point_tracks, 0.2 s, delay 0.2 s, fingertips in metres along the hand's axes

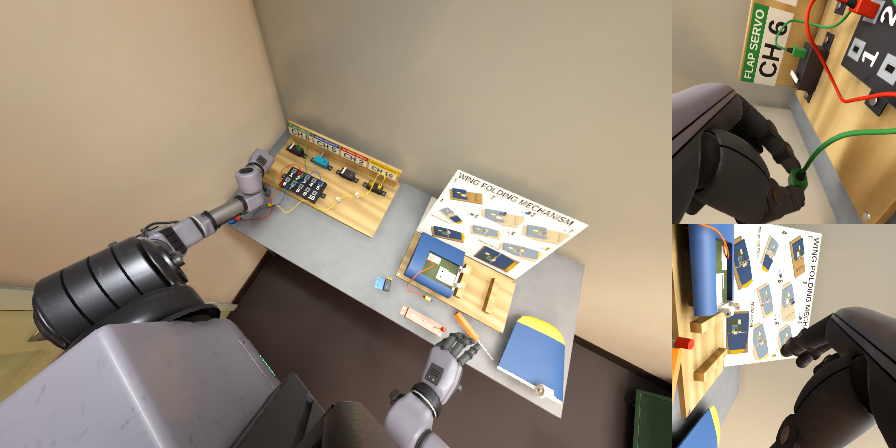R 317 355 579, 86 21 47, 14 -97 19, 96, tips 15 -12 123, 26 105 124, 5 106 125, -16 106 122, -40 102 103. L -307 -242 933, -46 -12 88, -56 81 -19, 3, tips 14 -34 125, 21 -58 126, 5 -45 63, -12 -43 56, -28 -40 51. Base. Head 46 69. Camera 873, 0 -36 -93
0: (426.5, 364.1, 0.523)
1: (456.8, 385.4, 0.568)
2: (458.3, 336.4, 0.590)
3 thumb: (0.015, -0.012, 0.123)
4 index: (0.026, 0.105, 0.124)
5 middle: (0.005, 0.106, 0.125)
6 ring: (-0.016, 0.106, 0.122)
7 little: (-0.040, 0.102, 0.103)
10: (266.8, 161.1, 0.828)
11: (259.5, 166.8, 0.931)
12: (262.9, 162.7, 0.935)
13 thumb: (0.014, -0.034, 0.125)
14 index: (0.021, -0.058, 0.126)
15 middle: (0.005, -0.045, 0.063)
16 ring: (-0.012, -0.043, 0.056)
17 little: (-0.028, -0.040, 0.051)
base: (0.000, 0.000, 0.000)
head: (0.801, 1.198)

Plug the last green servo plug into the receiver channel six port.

0: (426.4, 364.0, 0.523)
1: (456.7, 385.2, 0.568)
2: (458.2, 336.3, 0.590)
10: (260.9, 148.9, 0.810)
11: (264.9, 165.9, 0.924)
12: (267.2, 162.0, 0.929)
13 thumb: (0.017, -0.045, 0.121)
14 index: (0.020, -0.046, 0.122)
16 ring: (-0.012, -0.042, 0.056)
17 little: (-0.027, -0.039, 0.051)
